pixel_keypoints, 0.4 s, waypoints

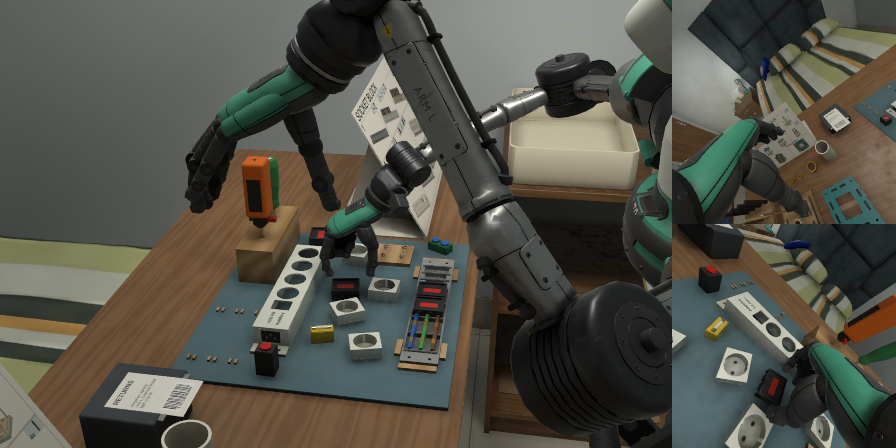R 23 81 1414, 3 89 45, -100 1 5, 37, tips 15 10 125, 15 81 125, 6 43 74, -10 40 66, -21 40 60. L -63 -27 747, 3 89 46, 98 7 -19, 96, tips 15 12 123, 21 -106 124, 4 -106 125, -13 -107 122, -28 -104 102. Base. Camera 775, -3 -89 -45

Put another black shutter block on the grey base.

R506480505525569506490570506t501500500i500502500m500500500r500500500l500500500 L423270500 B500500500
